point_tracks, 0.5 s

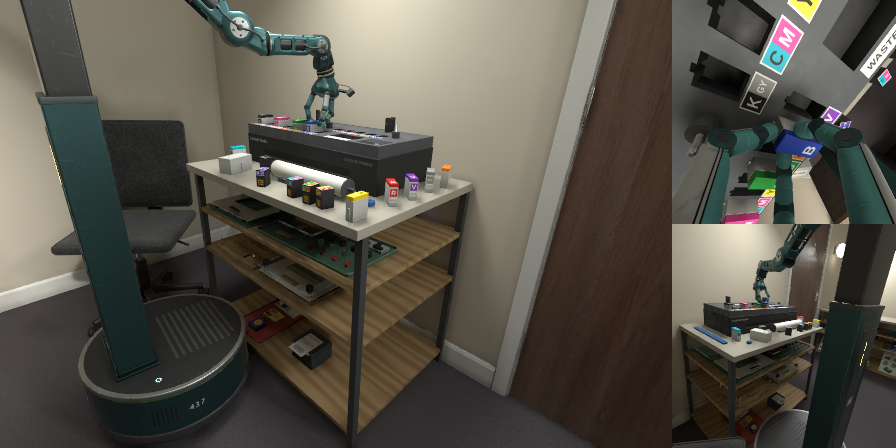R -62 -355 1243, -22 96 15, -66 -4 -75, 21, tips 0 -16 151, 19 11 151, -16 9 151. Base. Camera 1107, 2 -92 -38
0: (324.8, 86.8, 1.225)
1: (321.3, 123.2, 1.258)
2: (313.1, 120.2, 1.228)
3: (0.000, -0.016, 0.151)
4: (0.019, 0.011, 0.151)
5: (-0.016, 0.009, 0.151)
base: (0.000, 0.000, 0.000)

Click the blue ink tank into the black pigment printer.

0: (324.8, 86.7, 1.225)
1: (322.0, 123.4, 1.261)
2: (312.4, 119.9, 1.225)
3: (0.000, -0.020, 0.151)
4: (0.022, 0.013, 0.151)
5: (-0.019, 0.011, 0.151)
